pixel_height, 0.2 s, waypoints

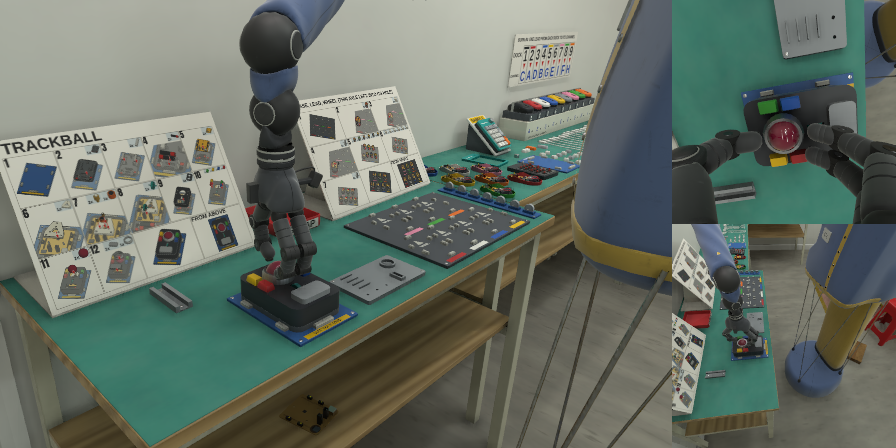R -88 419 831, 0 100 0, 53 0 -85, 52, tips 0 -38 161, 15 37 164, -15 37 163. Camera 483, 1 38 92, 100 -3 0

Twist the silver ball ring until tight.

R278264064500461500499t500500500i500500500m500500500
